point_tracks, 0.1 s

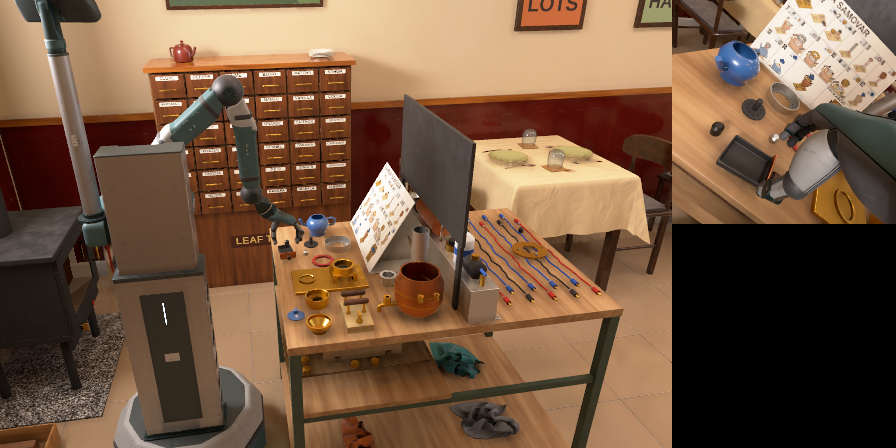R -183 59 1977, 0 88 48, 98 -9 18, 64, tips 15 7 125, 21 86 125, 4 86 125. Base. Camera 974, -1 -90 -43
0: (284.0, 210.2, 1.919)
1: (273.9, 240.2, 1.969)
2: (296.6, 238.0, 1.985)
3: (0.015, 0.007, 0.125)
4: (0.021, 0.086, 0.125)
5: (0.004, 0.086, 0.125)
base: (0.000, 0.000, 0.000)

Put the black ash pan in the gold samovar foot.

0: (283.6, 209.6, 1.929)
1: (273.8, 240.2, 1.975)
2: (296.1, 237.3, 1.994)
3: (0.015, 0.008, 0.125)
4: (0.021, 0.087, 0.125)
